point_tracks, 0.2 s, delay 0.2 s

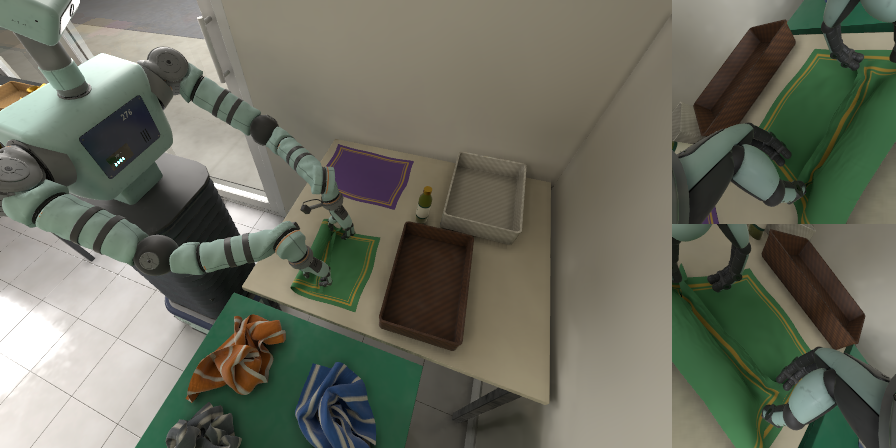R -60 155 897, -21 54 81, 95 32 3, 31, tips 13 17 104, 17 61 106, 3 61 105. L 6 26 989, -19 48 86, -85 -52 11, 31, tips 13 -17 104, 18 -61 105, 3 -61 105. Base. Camera 838, -7 -61 -79
0: (321.3, 258.2, 0.799)
1: (305.5, 274.3, 0.896)
2: (322.4, 279.9, 0.897)
3: (0.013, 0.017, 0.104)
4: (0.017, 0.061, 0.106)
5: (0.003, 0.061, 0.105)
10: (345.1, 211.6, 0.886)
11: (330.1, 226.9, 0.992)
12: (343.9, 235.4, 0.986)
13: (0.013, -0.017, 0.104)
14: (0.018, -0.061, 0.105)
15: (0.003, -0.061, 0.105)
base: (0.000, 0.000, 0.000)

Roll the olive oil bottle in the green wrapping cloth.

0: (317.7, 254.3, 0.777)
1: (304.9, 272.5, 0.875)
2: (322.4, 277.7, 0.874)
5: (0.003, 0.060, 0.105)
10: (343.5, 205.5, 0.868)
11: (330.7, 223.3, 0.974)
12: (344.9, 231.4, 0.965)
